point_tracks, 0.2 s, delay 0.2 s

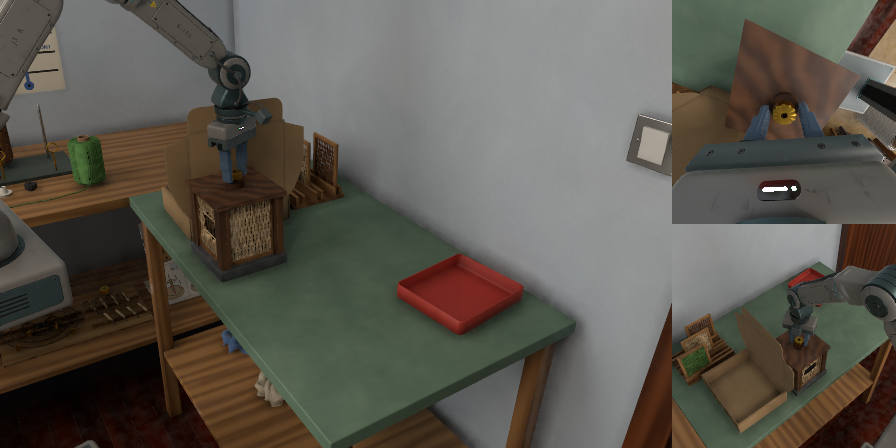R -221 -112 1305, -3 88 46, -46 40 -79, 42. Base. Camera 720, 3 -89 -46
0: (230.8, 118.9, 1.250)
1: (242.0, 167.2, 1.330)
2: (225.2, 176.7, 1.281)
base: (0.000, 0.000, 0.000)

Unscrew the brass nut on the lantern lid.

0: (230.5, 118.8, 1.249)
1: (236.8, 170.2, 1.314)
2: (230.2, 173.4, 1.297)
